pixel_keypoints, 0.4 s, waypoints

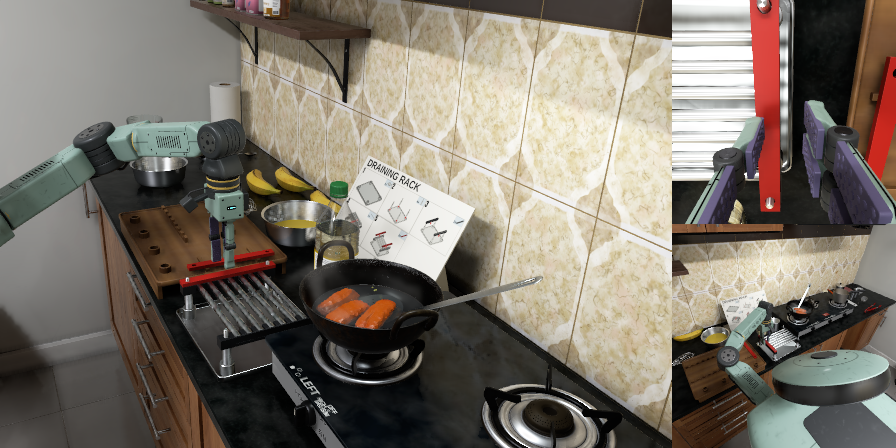R -225 65 1311, -4 92 39, -49 -36 79, 30. Base. Camera 699, 4 -92 -39

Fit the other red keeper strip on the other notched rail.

R371440564377525561368511563 B500500500
